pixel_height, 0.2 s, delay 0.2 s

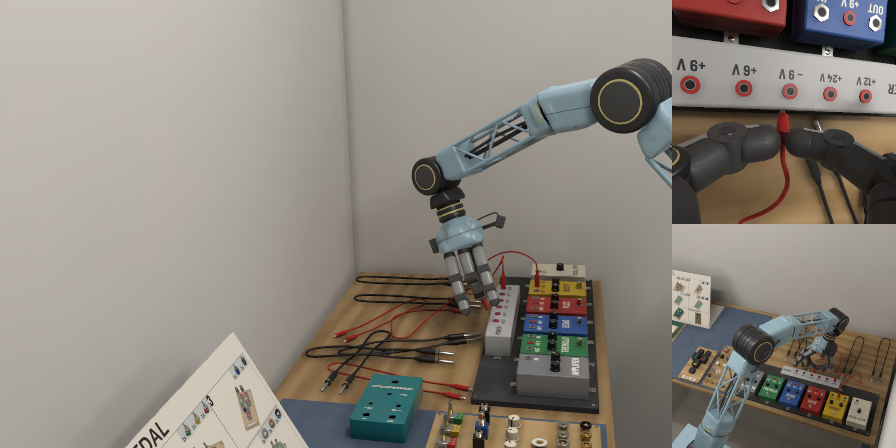R 275 649 1687, 29 90 -34, -24 -27 -93, 3, tips 0 -15 158, 30 94 177, 0 11 160, -30 95 176. Base. Camera 722, -1 27 96, 100 5 0

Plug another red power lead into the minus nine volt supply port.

R478290088506501506497t500510494i500506497m500484491r500505498 B500500500
